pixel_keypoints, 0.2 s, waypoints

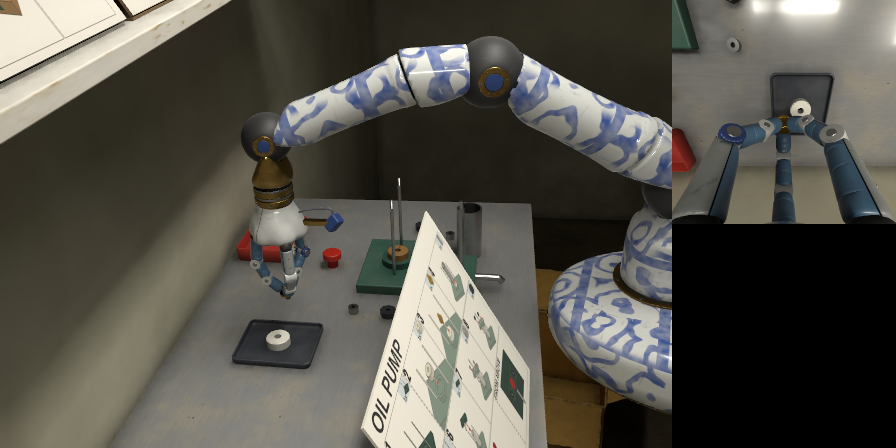R -81 97 1155, 8 88 47, -66 39 -64, 8, tips 0 -11 146, 11 6 147, -11 6 146. Base. Camera 721, -8 -88 -47

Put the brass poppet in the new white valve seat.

R430518487442612486433621490t500509495i484492490m513494493 B500500500
